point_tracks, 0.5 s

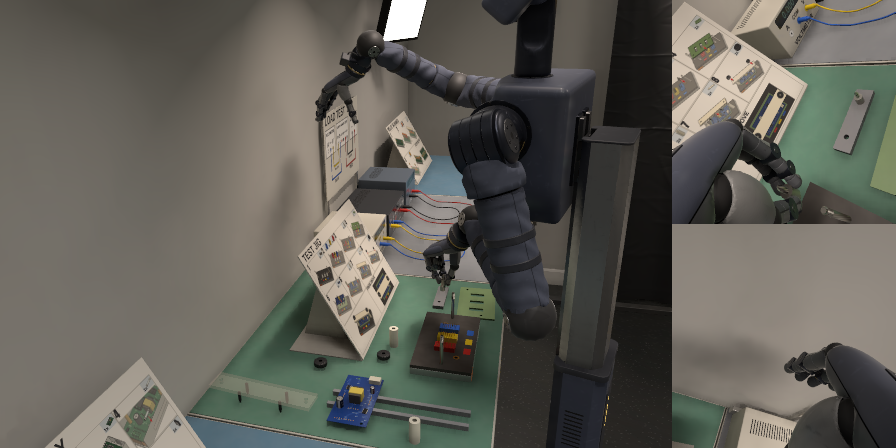R 2 -295 1620, 5 93 36, -85 -15 50, 96, tips 15 -12 123, 21 106 124, 4 106 125, -13 107 122, -28 104 102. L 279 141 1493, 5 93 37, 58 27 -77, 5, tips 15 -36 124, 24 -55 126, 6 -57 125, -10 -42 56, -22 -42 51. Base. Camera 822, -5 -93 -36
0: (333.7, 73.2, 1.577)
1: (353.7, 118.6, 1.591)
2: (318.3, 116.0, 1.649)
3: (0.015, -0.012, 0.123)
4: (0.021, 0.106, 0.124)
5: (0.004, 0.106, 0.125)
6: (-0.013, 0.107, 0.122)
7: (-0.028, 0.104, 0.102)
10: (444.5, 234.9, 1.449)
11: (447.0, 279.7, 1.483)
12: (440.0, 276.3, 1.503)
13: (0.015, -0.036, 0.124)
14: (0.024, -0.055, 0.126)
15: (0.006, -0.057, 0.125)
16: (-0.010, -0.042, 0.056)
17: (-0.022, -0.042, 0.051)
base: (0.000, 0.000, 0.000)

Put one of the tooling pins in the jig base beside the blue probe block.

0: (333.7, 73.3, 1.577)
1: (353.7, 118.7, 1.591)
2: (318.3, 116.1, 1.650)
10: (446.0, 266.7, 1.443)
11: (448.3, 310.0, 1.481)
12: (441.0, 308.1, 1.492)
13: (0.016, -0.046, 0.121)
14: (0.022, -0.049, 0.123)
15: (0.006, -0.053, 0.123)
16: (-0.010, -0.043, 0.056)
17: (-0.021, -0.041, 0.051)
